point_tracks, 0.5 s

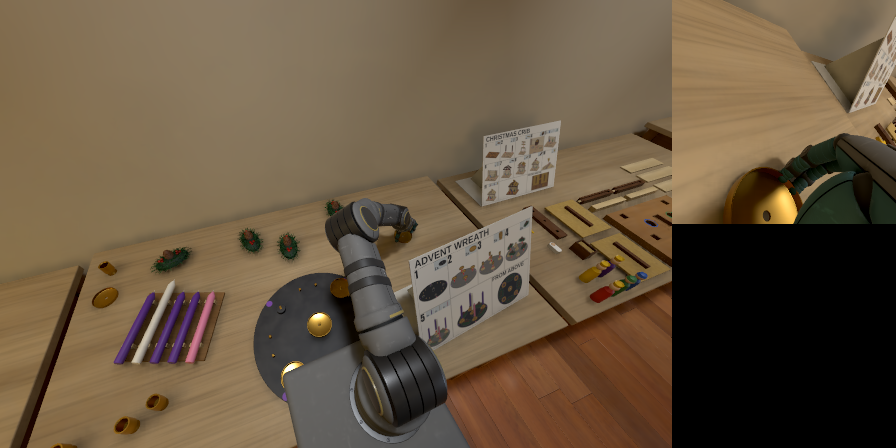R 257 41 977, 0 67 74, 76 -48 43, 61, tips 13 3 105, 18 77 106, 3 76 105. Base. Head -22 48. Camera 765, 0 -67 -74
0: (409.3, 211.6, 0.888)
1: (395.4, 239.1, 0.960)
2: (409.3, 228.5, 0.995)
3: (0.013, 0.003, 0.105)
4: (0.018, 0.077, 0.106)
5: (0.003, 0.076, 0.105)
base: (0.000, 0.000, 0.000)
head: (-0.383, 0.837)

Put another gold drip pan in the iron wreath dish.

0: (397.1, 207.5, 0.818)
1: (385.4, 237.0, 0.891)
2: (396.3, 226.6, 0.923)
3: (0.014, 0.015, 0.105)
4: (0.018, 0.069, 0.106)
5: (0.003, 0.070, 0.105)
